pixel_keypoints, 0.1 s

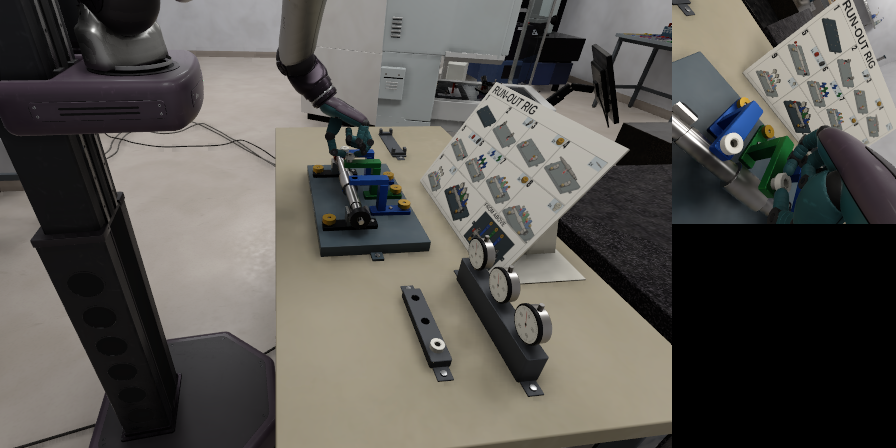R 32 -144 855, 1 96 27, 99 -5 13, 7, tips 17 31 106, 18 62 108, 6 44 64, -10 40 58, -21 39 54. Base. Camera 1331, 4 -84 -55

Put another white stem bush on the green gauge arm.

R513319501508404501517403500t501506497i501493496m500500500r499501500l500500500
